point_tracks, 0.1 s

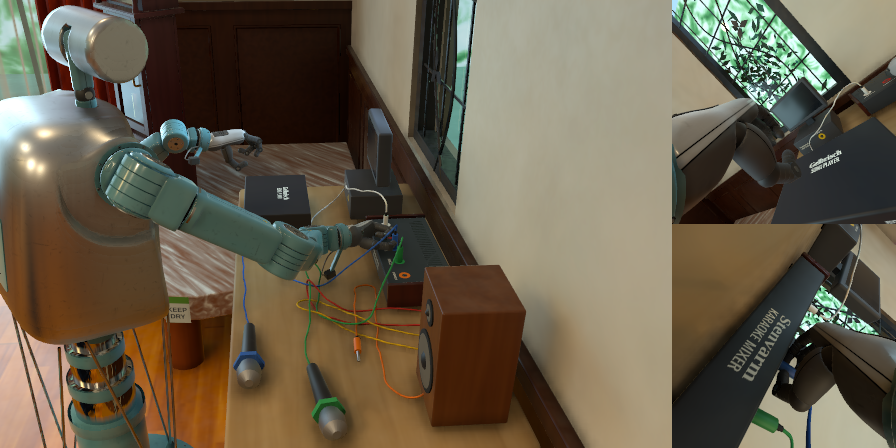R 157 45 1625, 96 23 -14, 24 -50 83, 2, tips 15 35 105, 19 59 109, 7 45 63. L -227 -171 1798, 55 61 56, -74 67 1, 13, tips 17 -27 106, 17 -67 108, 6 -43 74. Base. Camera 862, 1 -89 -46
0: (351.7, 229.9, 1.641)
1: (397.9, 243.5, 1.616)
2: (399.3, 238.8, 1.634)
3: (0.015, 0.035, 0.105)
4: (0.019, 0.059, 0.109)
5: (0.007, 0.045, 0.063)
10: (223.6, 130.1, 1.730)
11: (247.6, 164.5, 1.798)
12: (256.6, 156.4, 1.798)
13: (0.017, -0.027, 0.106)
14: (0.017, -0.067, 0.108)
15: (0.006, -0.043, 0.074)
base: (0.000, 0.000, 0.000)

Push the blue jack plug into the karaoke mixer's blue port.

0: (352.1, 229.8, 1.642)
1: (398.2, 243.5, 1.615)
2: (399.8, 238.4, 1.635)
3: (0.014, 0.033, 0.105)
4: (0.018, 0.059, 0.109)
5: (0.007, 0.044, 0.064)
10: (239.6, 134.9, 1.714)
11: (259.4, 172.5, 1.777)
12: (268.6, 166.1, 1.778)
13: (0.018, -0.029, 0.106)
14: (0.017, -0.065, 0.107)
